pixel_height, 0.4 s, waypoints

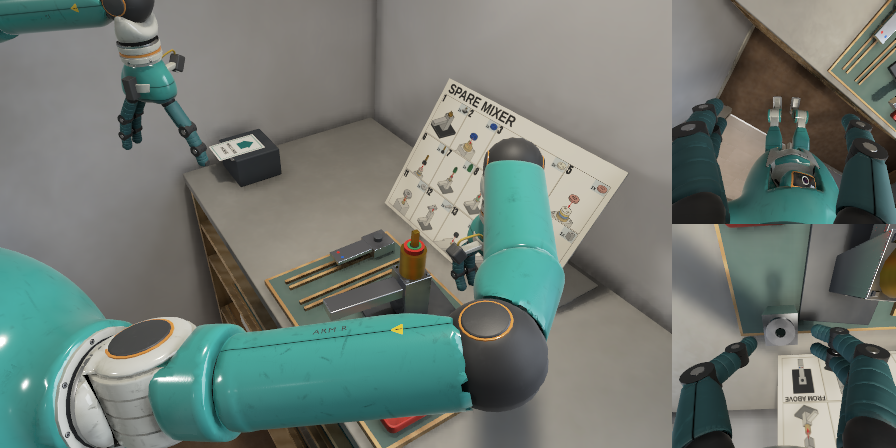R 214 600 571, -1 100 0, -50 0 87, 60, tips 0 -39 145, 12 37 146, -12 38 147. L -289 433 754, 0 100 0, 89 0 -45, 126, tips 0 75 145, 12 -74 147, -12 -74 147. Base. Camera 714, -2 62 78, 100 3 0

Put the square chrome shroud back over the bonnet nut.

R481317066500500500501t500500500i500500500m500500500 L164146281 B500500500
